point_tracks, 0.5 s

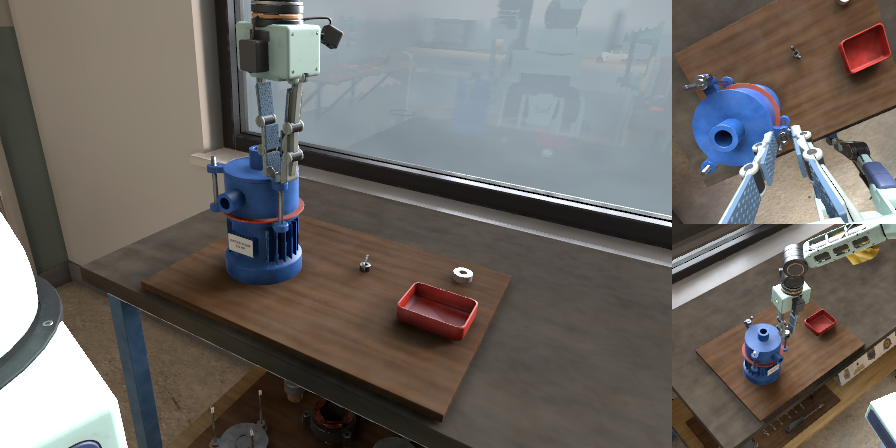R -79 -85 663, -3 90 43, 76 30 -57, 24. Base. Camera 423, 4 -90 -42
0: (277.5, 74.1, 0.612)
1: (268.5, 159.1, 0.676)
2: (290.0, 166.2, 0.651)
base: (0.000, 0.000, 0.000)

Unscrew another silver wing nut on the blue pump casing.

0: (277.6, 74.7, 0.612)
1: (258.5, 159.6, 0.674)
2: (300.5, 166.6, 0.653)
